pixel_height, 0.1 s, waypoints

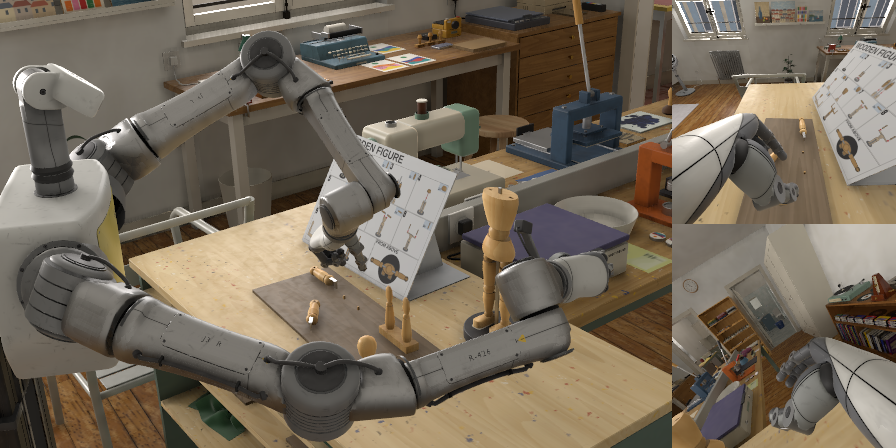R 351 659 1287, 0 39 92, 100 0 0, 39, tips 14 23 134, 26 78 136, 7 78 135, -11 43 71. L -8 779 1572, 40 86 33, 77 -11 -63, 22, tips 14 -24 134, 16 -77 135, 7 -47 80, -11 -43 71. Base. Camera 939, -2 40 91, 100 5 0

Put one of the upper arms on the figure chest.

R568263281499500500500t500500500i500501499r500500500 L339272137499482504501t500500500i499500500m500500500r500499500 B501499500
